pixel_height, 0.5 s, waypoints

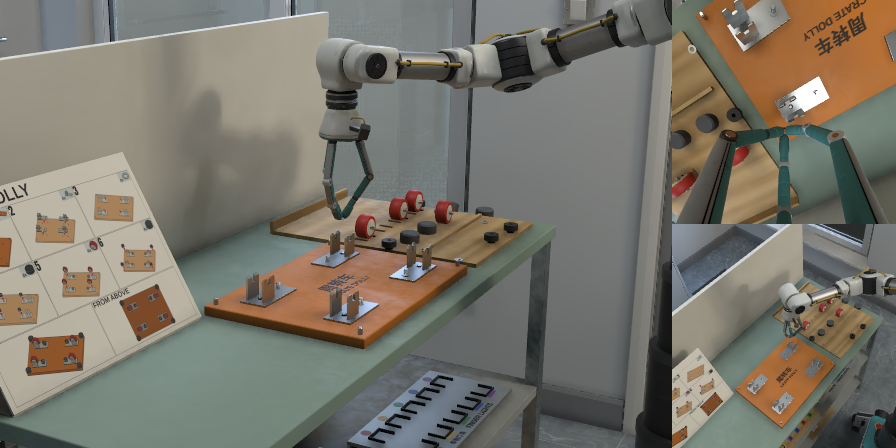R 12 541 1985, 0 100 0, -100 0 -1, 3, tips 0 -6 199, 8 4 200, -7 4 200. Base. Camera 636, 0 27 96, 100 0 0

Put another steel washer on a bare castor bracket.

R328241061500500500497t500508497i490494496m510494496
